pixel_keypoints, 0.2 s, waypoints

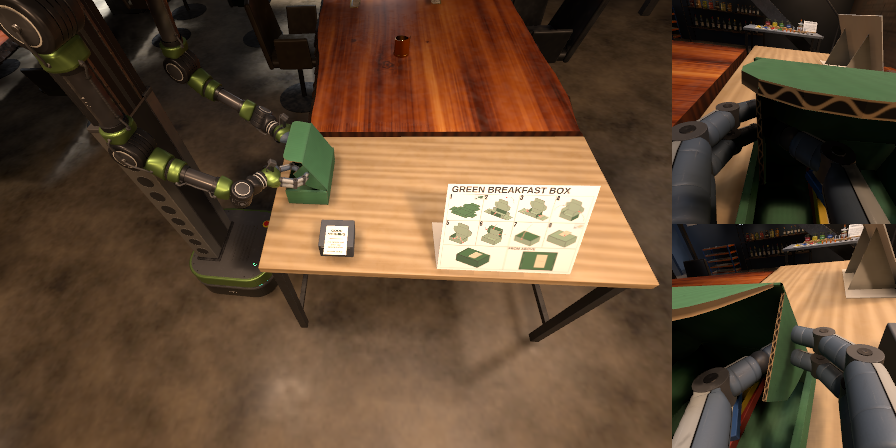R -116 -182 1178, 97 -11 23, 22 82 -53, 0, tips 0 -5 142, 12 14 145, -12 12 145. L -91 -340 1283, 99 15 1, -12 81 -57, 0, tips 0 -11 138, 12 -28 147, -12 -26 146. Base. Camera 1817, -7 -56 -82

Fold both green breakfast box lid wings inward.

R433439530465426513466429517t500513493i500482494m500486495 L445373521474377507475372507t500492495i500525492m500513496 B500500500
